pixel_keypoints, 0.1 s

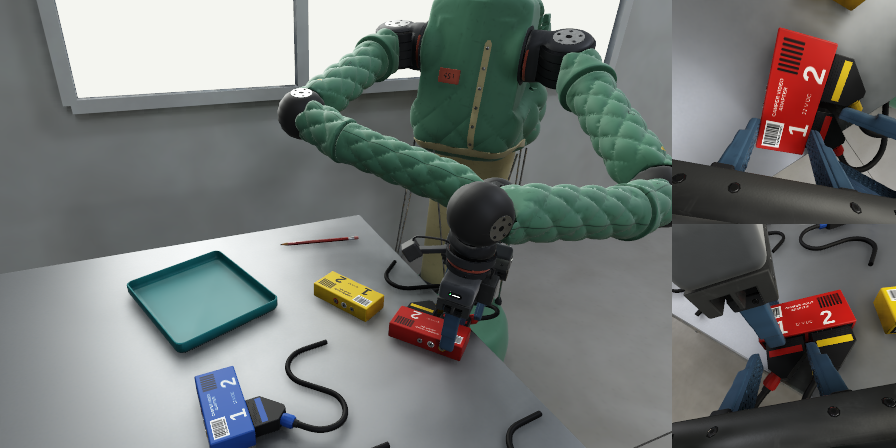R 209 139 797, -39 86 -33, -88 -23 42, 50. L 185 166 746, -5 86 51, 48 -42 77, 54. Camera 524, 2 -89 -46

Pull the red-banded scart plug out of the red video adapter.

R641535496 L630563500621639495610675505
